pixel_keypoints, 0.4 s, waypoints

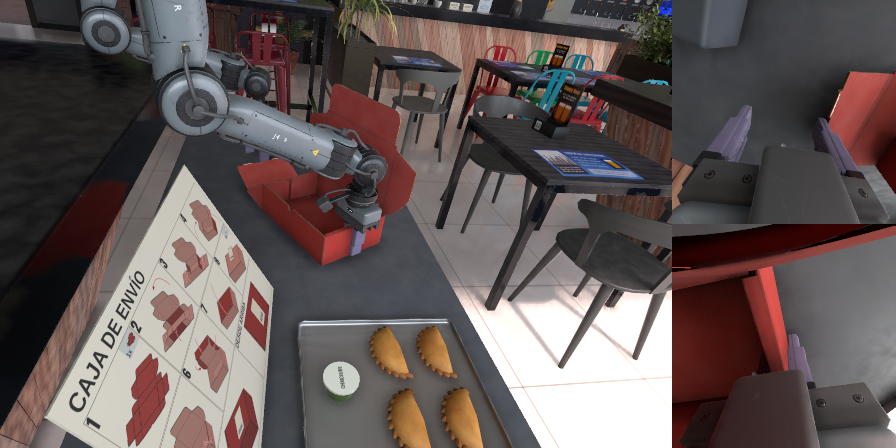R 37 52 925, -12 82 55, 61 50 -61, 13. L -237 -209 1195, -12 83 55, 61 50 -61, 79. Base. Camera 566, 12 -83 -55

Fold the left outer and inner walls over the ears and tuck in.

R522467503510529500517537505 L434309424442384423423363433 B500500500
